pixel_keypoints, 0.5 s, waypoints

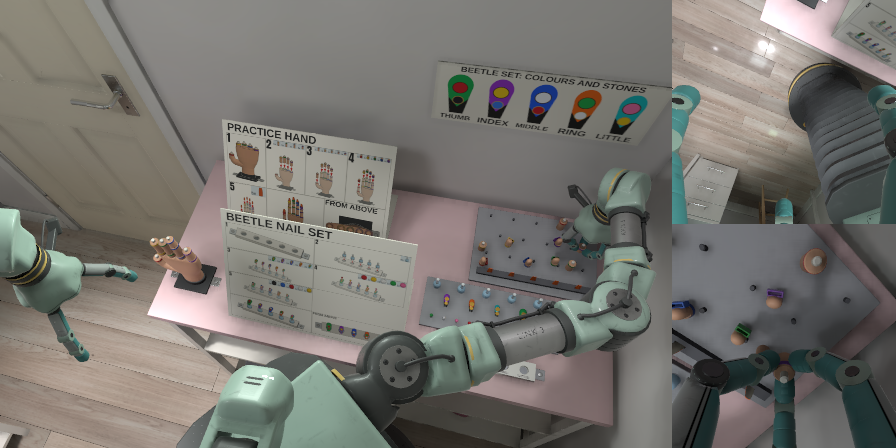R 569 52 1158, 9 49 87, 99 2 -11, 11, tips 0 -13 146, 11 7 146, -12 8 146. L -413 136 829, 8 49 87, 77 -58 26, 142, tips 0 82 147, 71 -41 147, -71 -41 147. Base. Camera 1149, -8 -49 -87

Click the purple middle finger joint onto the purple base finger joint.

R689448430666489438685496434t500525484i470483475m530482476 L209577500294576500207667500 B500500500
